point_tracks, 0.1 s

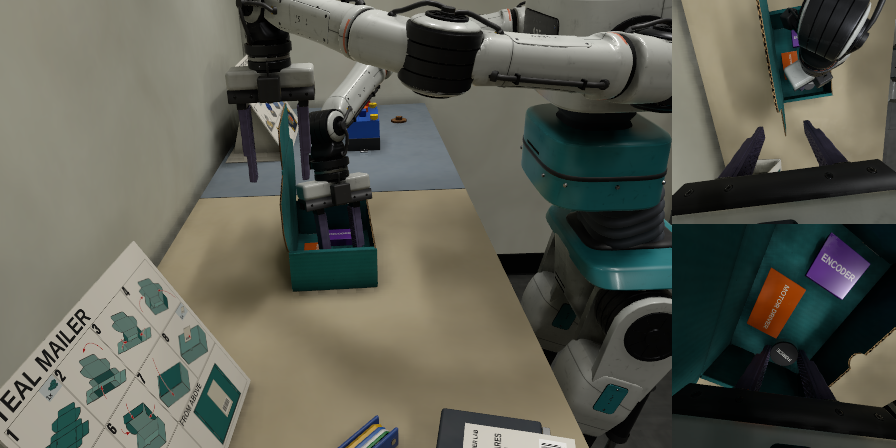R 16 78 1107, 14 97 19, 92 -20 33, 49. L -91 -83 947, 5 91 42, 100 -5 -1, 72. Base. Camera 1358, -5 -91 -42
0: (334.7, 202.0, 1.084)
1: (326.5, 268.6, 1.096)
2: (360.4, 260.5, 1.119)
10: (271.6, 96.6, 0.897)
11: (307.1, 169.7, 0.946)
12: (249.9, 172.5, 0.947)
base: (0.000, 0.000, 0.000)

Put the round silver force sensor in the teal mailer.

0: (334.8, 201.9, 1.084)
1: (323.2, 269.3, 1.094)
2: (363.5, 259.6, 1.121)
10: (271.7, 96.6, 0.897)
11: (297.2, 170.2, 0.947)
12: (259.9, 172.0, 0.947)
